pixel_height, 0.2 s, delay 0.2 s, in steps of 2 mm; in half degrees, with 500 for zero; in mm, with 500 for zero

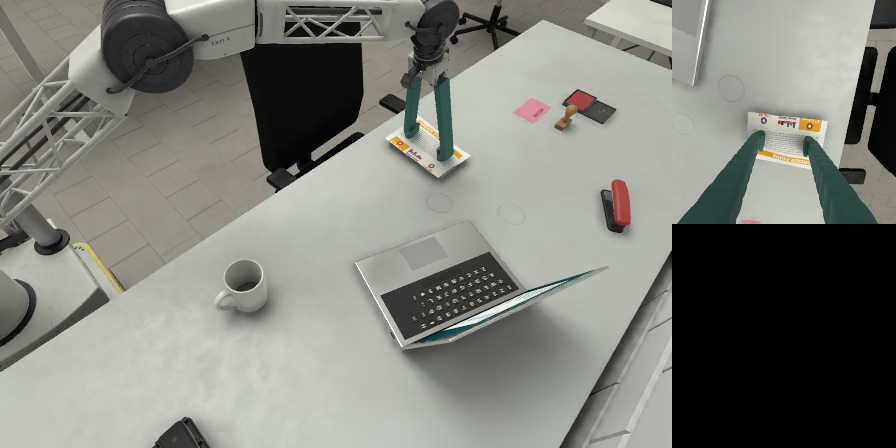R 291 735 872, 24 95 20, -65 0 76, 99. Camera 1535, 3 79 61, 100 -4 0

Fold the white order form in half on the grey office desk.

R427137406
